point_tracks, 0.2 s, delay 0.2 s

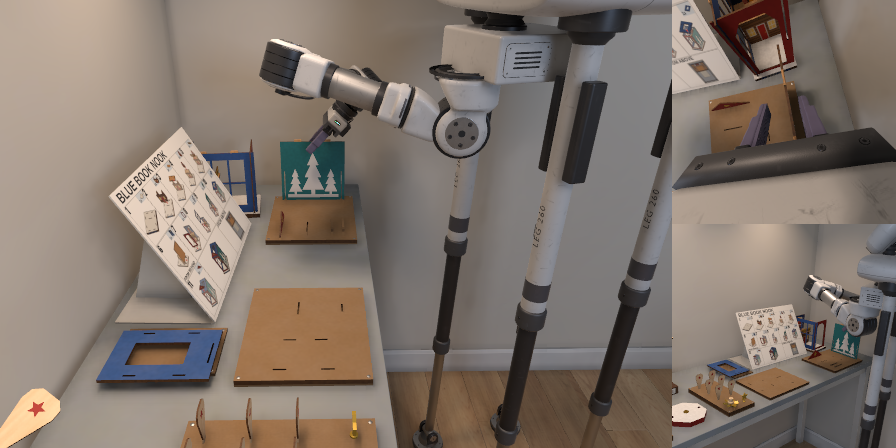R -68 -214 1389, -67 67 32, -2 -44 90, 40. Base. Camera 588, 0 -89 -45
0: (339.6, 112.5, 1.350)
1: (310.1, 148.5, 1.362)
2: (310.7, 141.8, 1.415)
base: (0.000, 0.000, 0.000)

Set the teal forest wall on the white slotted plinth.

0: (339.7, 112.4, 1.350)
1: (310.4, 146.1, 1.379)
2: (310.6, 143.8, 1.397)
